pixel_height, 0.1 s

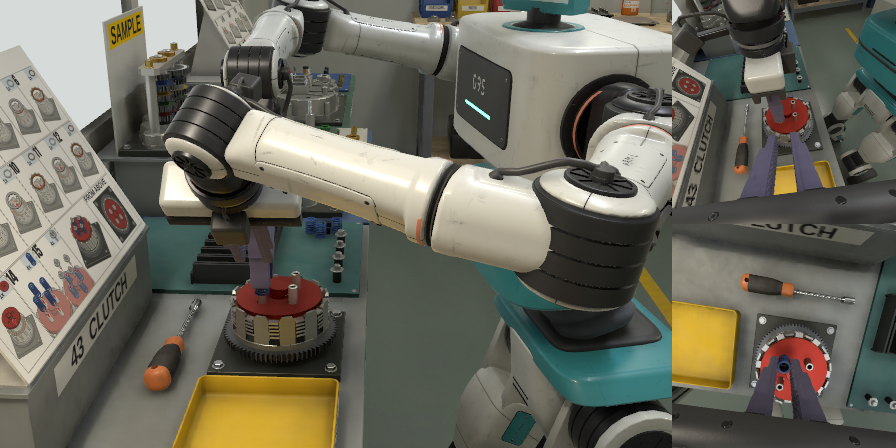R -96 438 924, 1 100 0, 5 0 100, 19. L -92 353 808, 4 71 70, 100 0 -5, 20. Base. Camera 549, 0 37 93, 100 0 0

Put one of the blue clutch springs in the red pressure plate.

R261277105500500500494 L253248196
